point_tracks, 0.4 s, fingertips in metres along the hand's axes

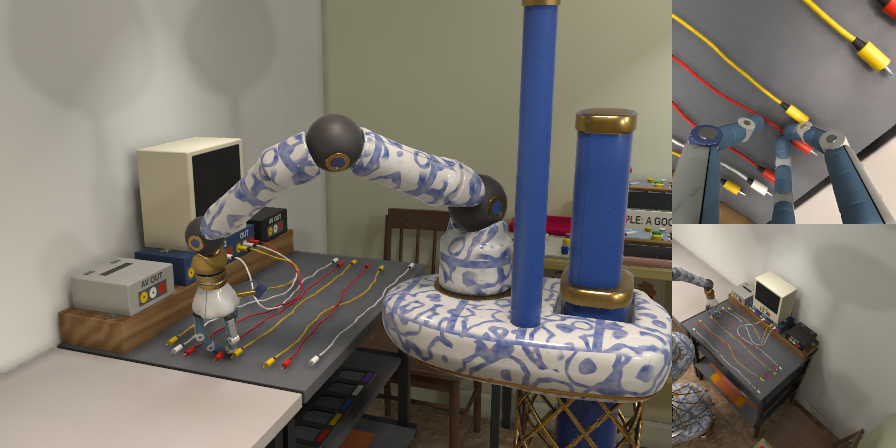R -228 251 1436, 7 91 40, -29 41 -87, 18, tips 0 -34 147, 9 3 145, -6 2 144. Base. Camera 608, -2 -97 -25
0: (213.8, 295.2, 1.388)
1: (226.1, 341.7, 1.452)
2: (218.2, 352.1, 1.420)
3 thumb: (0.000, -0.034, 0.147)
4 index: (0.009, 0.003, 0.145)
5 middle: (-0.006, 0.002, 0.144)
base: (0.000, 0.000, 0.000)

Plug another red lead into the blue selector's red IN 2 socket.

0: (213.5, 287.0, 1.384)
1: (224.4, 336.0, 1.442)
2: (219.6, 342.1, 1.423)
3 thumb: (0.000, -0.034, 0.146)
4 index: (0.001, 0.004, 0.141)
5 middle: (0.002, 0.000, 0.140)
